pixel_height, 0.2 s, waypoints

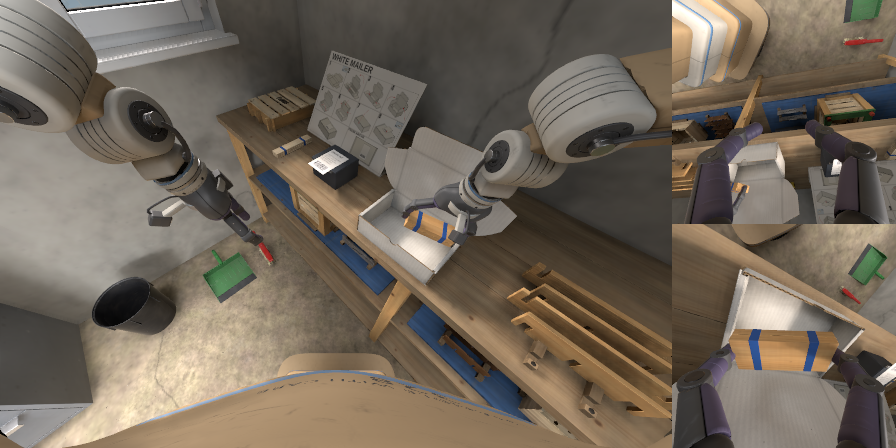R 214 400 305, -9 95 28, -90 -20 39, 104, tips 0 -61 146, 0 59 147. L -169 351 266, 24 96 17, -57 0 82, 50, tips 0 33 146, 0 -33 146. Base. Head 0 52. Camera 532, 0 79 61, 100 0 0

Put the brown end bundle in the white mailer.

R426218133497523488485t500519501i500472500 L249225181500500500499t500500500i500500500 B500500500
